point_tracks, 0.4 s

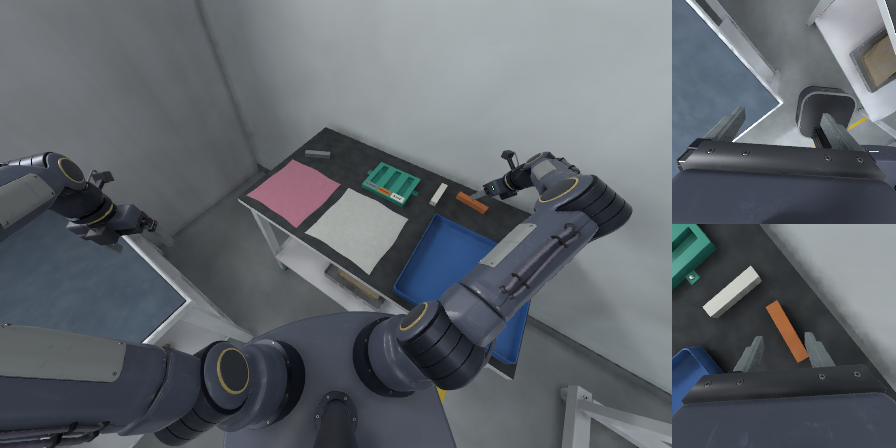R 549 -110 843, -14 21 97, 94 -27 20, 59. L -473 50 548, 0 56 83, 99 -14 9, 110. Base. Camera 1474, 0 -56 -83
0: (509.5, 181.4, 0.727)
1: (472.3, 196.4, 0.835)
2: (489.4, 191.2, 0.851)
10: (98.9, 214.3, 0.449)
11: (169.6, 239.5, 0.555)
12: (113.0, 247.3, 0.542)
base: (0.000, 0.000, 0.000)

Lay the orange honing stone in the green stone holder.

0: (505.7, 184.3, 0.748)
1: (469.8, 197.8, 0.857)
2: (486.6, 192.4, 0.872)
10: (98.7, 214.4, 0.449)
11: (169.6, 239.6, 0.554)
12: (112.9, 247.4, 0.542)
